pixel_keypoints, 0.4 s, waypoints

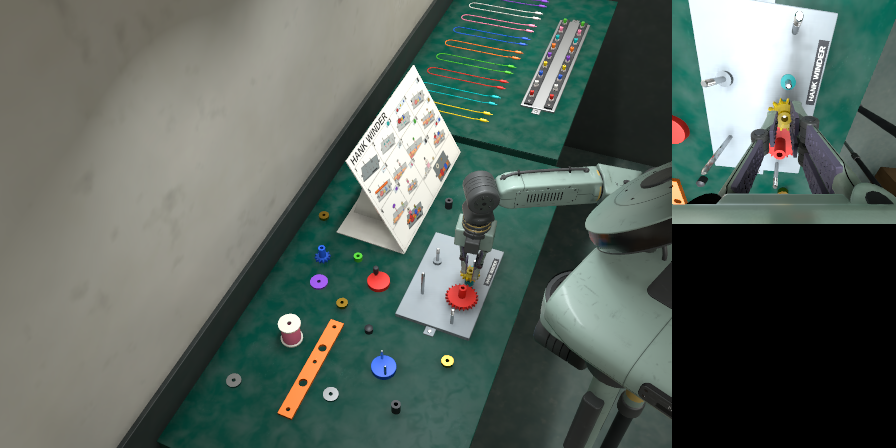R 317 102 1655, 5 69 73, 95 20 -25, 15. Base. Camera 1361, -6 -68 -73

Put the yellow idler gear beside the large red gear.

R636521509627570508636572510 B500500500
